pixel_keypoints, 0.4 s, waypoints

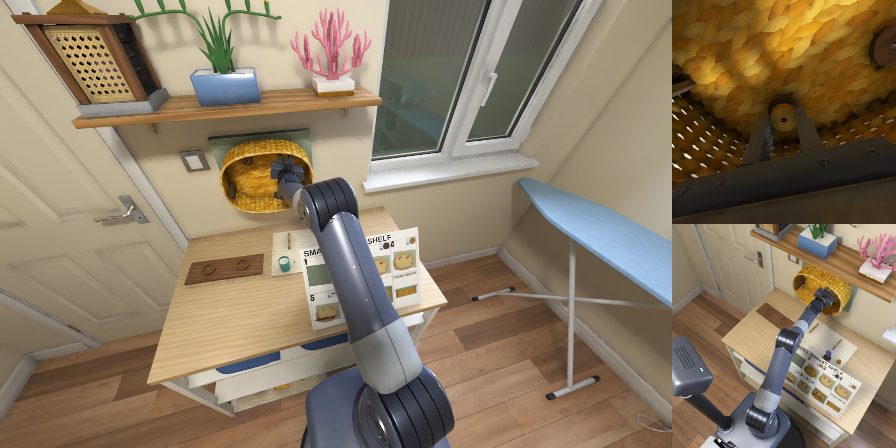R -205 -254 890, -25 -66 71, -93 -4 -37, 29. Base. Head -14 43. Camera 810, 0 -73 -68

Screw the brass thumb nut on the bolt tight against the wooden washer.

R451426499450404493445403505 B500500500 E499500
